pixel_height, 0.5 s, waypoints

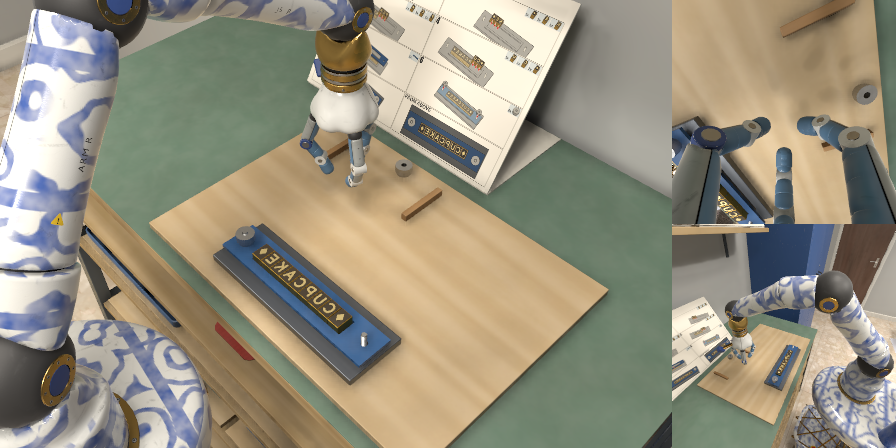R -4 694 781, -1 100 0, 99 1 -17, 32, tips 0 -24 146, 21 12 147, -21 12 146. Base. Camera 778, -2 72 69, 100 2 0

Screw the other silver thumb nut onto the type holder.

R387146081501388500501t500500500i499500500m500500500 B500500500
